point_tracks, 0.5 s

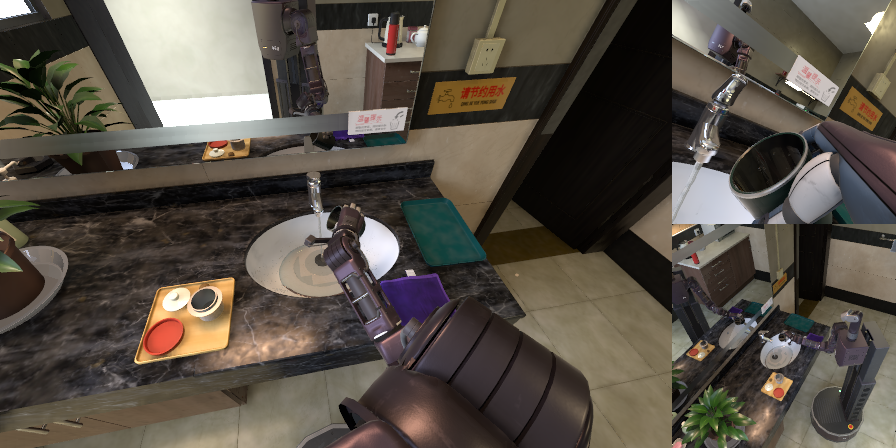R 20 -4 753, -8 14 99, 33 -93 16, 66, tips 12 0 105, 17 78 106, 3 78 106, -11 77 102, -24 77 91. Base. Head -44 46. Camera 638, 0 -69 -72
0: (347.0, 214.1, 0.634)
1: (337.0, 235.5, 0.746)
2: (346.7, 207.6, 0.759)
3: (0.012, 0.000, 0.105)
4: (0.017, 0.078, 0.106)
5: (0.003, 0.078, 0.106)
6: (-0.011, 0.077, 0.102)
7: (-0.024, 0.077, 0.091)
base: (0.000, 0.000, 0.000)
head: (-0.776, 0.808)

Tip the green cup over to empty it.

0: (394.3, 213.1, 0.658)
1: (370.5, 210.3, 0.774)
2: (392.6, 200.9, 0.775)
3: (0.012, 0.029, 0.104)
4: (0.017, 0.062, 0.106)
5: (0.003, 0.070, 0.105)
6: (-0.011, 0.072, 0.103)
head: (-0.774, 0.808)
